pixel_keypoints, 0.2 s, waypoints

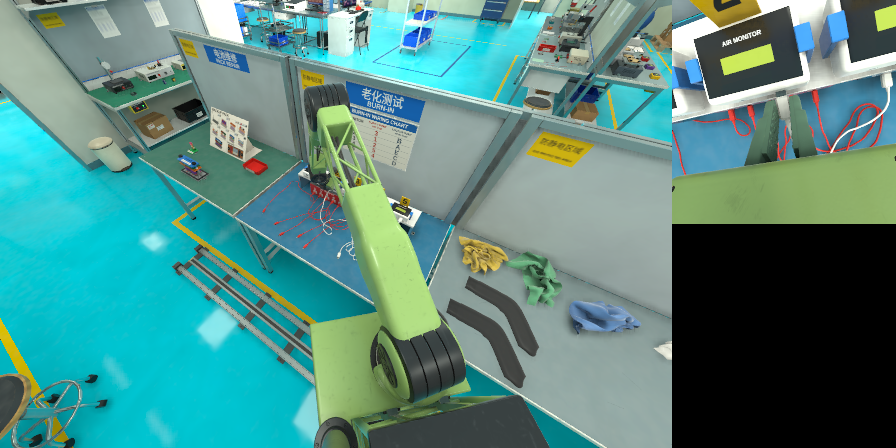R -28 -216 1363, 27 20 94, 83 43 -34, 15. Base. Head -10 52. Camera 1088, 0 -62 -79

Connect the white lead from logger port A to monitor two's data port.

R489434503494444501496445505 B500500500
